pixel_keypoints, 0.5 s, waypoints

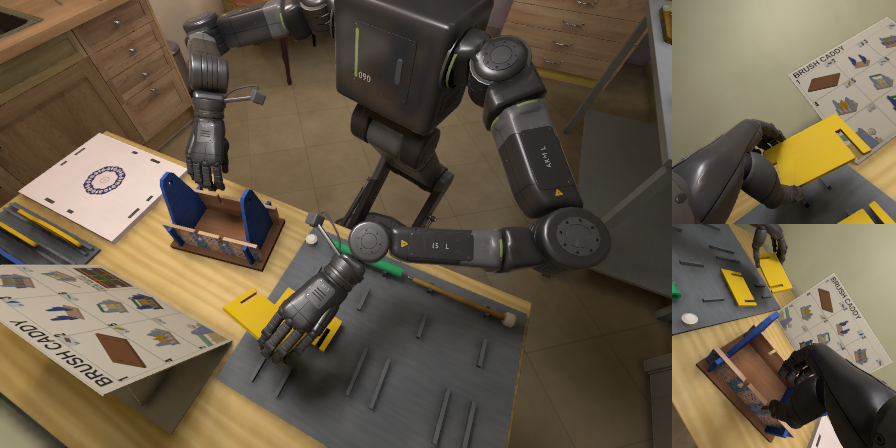R -270 -111 751, -10 54 83, -6 83 -55, 37, tips 15 21 124, 21 73 125, 5 72 126, -12 73 121, -27 75 109. L -94 192 567, -43 71 55, 53 -29 79, 69, tips 16 -7 125, 21 -91 125, 4 -91 125, -13 -91 122, -27 -88 109. Base. Camera 720, -1 -57 -82

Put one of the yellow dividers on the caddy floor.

R364347414392408419379435401t500500500i500501500m500500500r500500500l500500500 L481541550452608484426619491t501454488i500526498m500514498r501507500 B500500500
